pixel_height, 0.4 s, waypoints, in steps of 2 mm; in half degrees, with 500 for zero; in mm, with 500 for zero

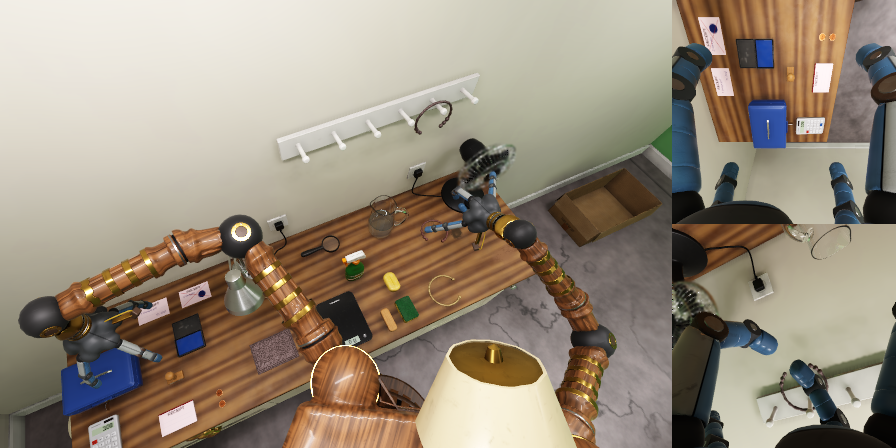R 413 1028 654, -32 57 76, -55 -76 33, 27, tips 0 -23 163, 146 0 157, 0 23 162, -146 0 157. L -595 980 172, 0 100 0, 93 0 -36, 195, tips 0 110 179, 110 0 179, 0 -110 179, -110 0 179. Camera 2357, -1 88 48, 100 1 0

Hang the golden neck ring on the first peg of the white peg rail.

R459232607451522502501t500500500i500500500m500500500r500500500 L122341689500500500500
